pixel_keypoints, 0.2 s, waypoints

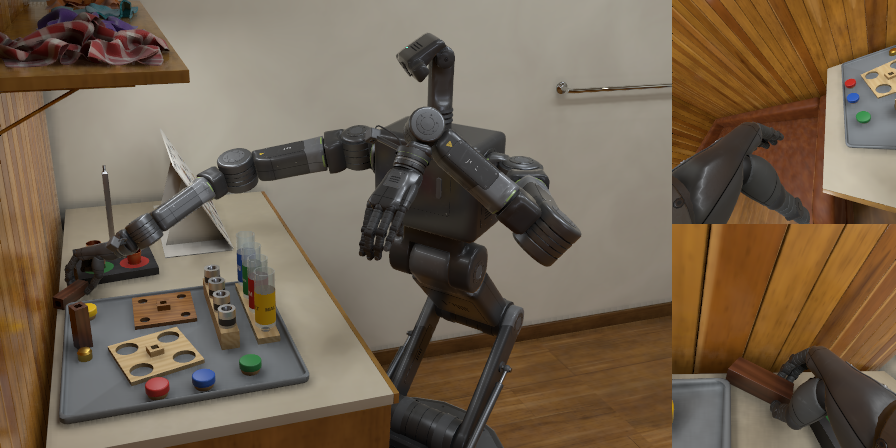R -638 154 1771, -37 91 19, -91 -40 14, 28, tips 15 25 124, 23 68 125, 6 67 125, -10 43 56, -21 41 51. L 88 31 1327, -1 92 38, 59 -30 75, 96, tips 15 12 123, 21 -106 124, 4 -106 125, -13 -107 122, -28 -104 102. Base. Camera 1665, 1 -93 -38

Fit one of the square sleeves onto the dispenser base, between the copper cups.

R261526499251595501241586500t500507498i500497499m500496499r500500500l500500500 L548433500 B500500500
